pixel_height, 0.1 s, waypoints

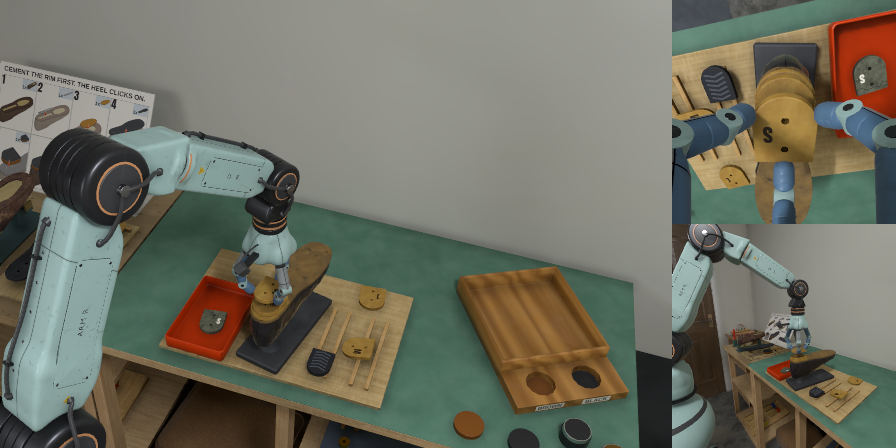R -57 951 967, 1 100 0, -54 1 84, 52, tips 0 -32 146, 29 17 147, -30 18 146. Base. Camera 1141, 4 63 77, 100 -7 0

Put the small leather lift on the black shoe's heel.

R268292175500500500485t500507498i493494498m508495497
